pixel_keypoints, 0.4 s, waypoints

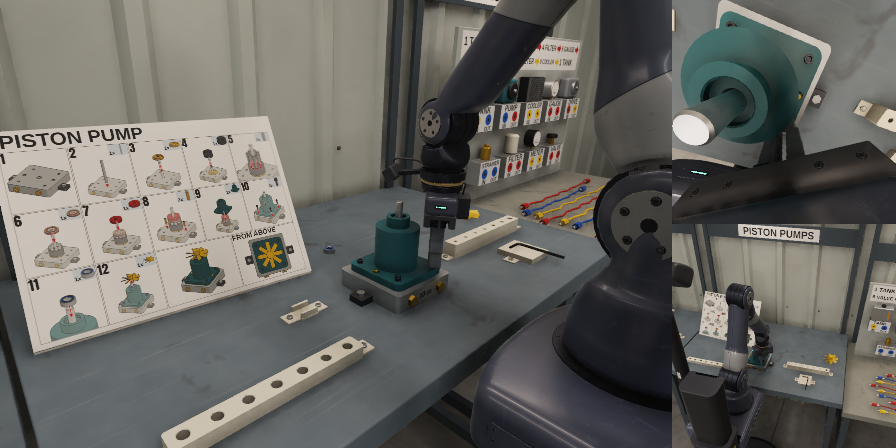R 164 58 714, -1 94 34, 21 -33 92, 8. Base. Camera 352, 1 -94 -34

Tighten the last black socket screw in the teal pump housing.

R603446500593557493600543507 B500500500
